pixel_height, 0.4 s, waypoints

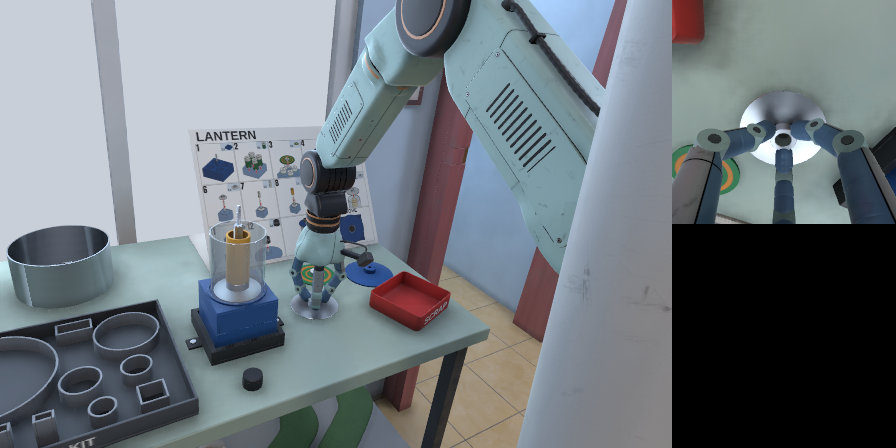R 10 483 722, 0 100 -1, -86 0 -51, 19, tips 0 -18 146, 14 8 146, -17 10 146. Camera 503, 4 41 91, 99 -10 0

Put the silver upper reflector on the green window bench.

R315298018500500500509t500494500i505503500m495503500
